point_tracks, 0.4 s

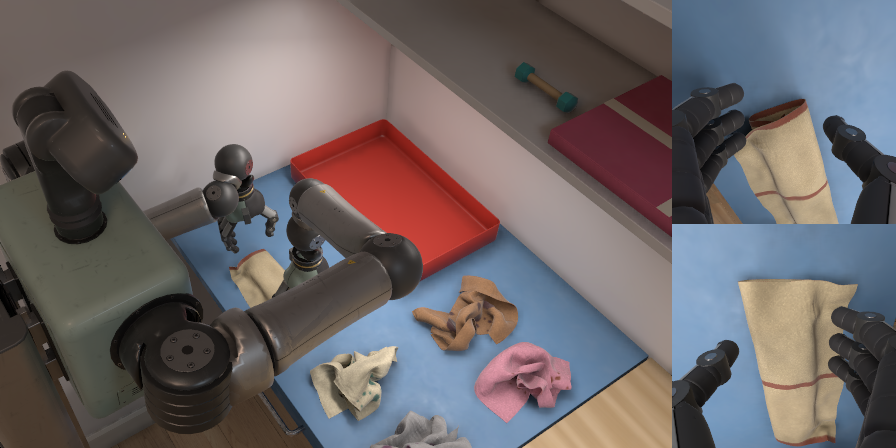R -58 172 1605, -2 69 73, -82 41 -40, 75, tips 0 -47 145, 23 46 147, 0 45 147, -23 46 147. L -193 26 1743, 6 64 77, 96 -24 12, 65, tips 0 42 145, 23 -40 147, 0 -41 147, -23 -40 147. Base. Camera 1349, 1 -69 -73
0: (306.6, 268.5, 1.518)
1: (325.8, 295.5, 1.624)
2: (287.7, 316.0, 1.586)
3: (0.000, -0.047, 0.145)
4: (0.023, 0.046, 0.147)
5: (0.000, 0.045, 0.147)
6: (-0.023, 0.046, 0.147)
10: (241.4, 199.1, 1.651)
11: (268.2, 229.9, 1.748)
12: (231.3, 238.9, 1.738)
13: (0.000, 0.042, 0.145)
14: (0.023, -0.040, 0.147)
15: (0.000, -0.041, 0.147)
16: (-0.023, -0.040, 0.147)
base: (0.000, 0.000, 0.000)

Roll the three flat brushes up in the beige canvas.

0: (304.6, 268.0, 1.528)
1: (324.0, 294.8, 1.634)
2: (285.9, 315.2, 1.596)
3: (0.000, -0.048, 0.145)
4: (0.023, 0.045, 0.147)
10: (241.4, 199.1, 1.651)
11: (268.2, 229.8, 1.748)
12: (231.2, 238.9, 1.738)
13: (0.000, 0.043, 0.145)
